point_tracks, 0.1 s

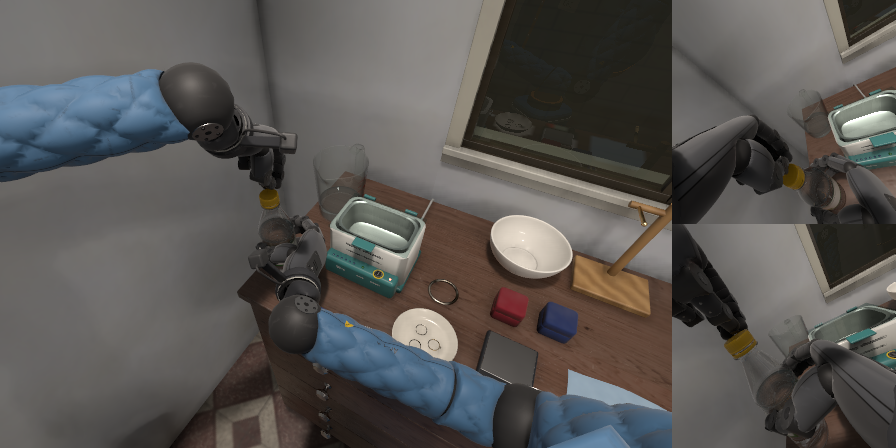R -102 22 623, -64 -20 74, 72 -50 48, 55, tips 16 10 124, 27 80 125, 6 83 124, -15 79 121. L -106 -60 548, 0 69 73, -14 72 -68, 0, tips 18 -53 116, 25 -60 123, 6 -58 121, -14 -43 56. Camera 1359, 0 -69 -72
0: (318.6, 252.6, 0.534)
1: (261.7, 246.2, 0.605)
2: (294.9, 224.6, 0.641)
3: (0.016, 0.010, 0.124)
4: (0.027, 0.080, 0.125)
5: (0.006, 0.083, 0.124)
6: (-0.015, 0.079, 0.121)
10: (255.7, 117.0, 0.461)
11: (266.8, 189.6, 0.541)
12: (270.2, 181.6, 0.554)
13: (0.018, -0.053, 0.116)
14: (0.025, -0.060, 0.123)
15: (0.006, -0.058, 0.121)
16: (-0.014, -0.043, 0.056)

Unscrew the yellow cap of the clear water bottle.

0: (318.6, 252.7, 0.534)
1: (265.2, 244.1, 0.609)
2: (292.0, 226.9, 0.638)
3: (0.021, 0.061, 0.107)
4: (0.025, 0.053, 0.119)
5: (0.006, 0.067, 0.121)
6: (-0.015, 0.073, 0.120)
10: (256.1, 118.0, 0.460)
11: (266.0, 193.3, 0.536)
12: (271.5, 180.1, 0.558)
13: (0.017, -0.035, 0.122)
14: (0.025, -0.067, 0.125)
15: (0.006, -0.065, 0.123)
16: (-0.014, -0.044, 0.055)
